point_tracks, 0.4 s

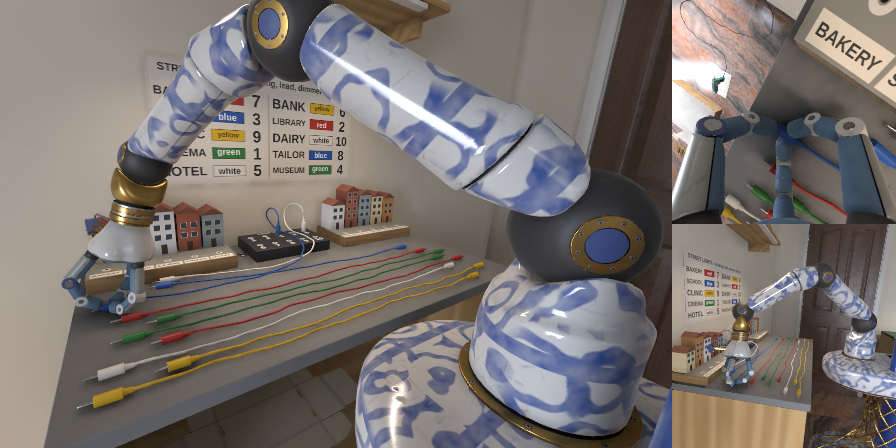R -373 139 508, -28 96 6, 76 18 63, 13, tips 0 -17 132, 11 6 132, -11 6 132. Base. Camera 279, 4 -97 -25
0: (125.6, 238.1, 0.500)
1: (95.8, 307.7, 0.497)
2: (120.1, 307.8, 0.518)
3: (0.000, -0.017, 0.132)
4: (0.011, 0.006, 0.132)
5: (-0.011, 0.006, 0.132)
base: (0.000, 0.000, 0.000)

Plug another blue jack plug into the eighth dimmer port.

0: (129.3, 223.1, 0.499)
1: (104.3, 292.9, 0.500)
2: (119.1, 293.4, 0.512)
3: (0.000, -0.003, 0.122)
4: (-0.008, -0.004, 0.114)
5: (0.008, -0.005, 0.114)
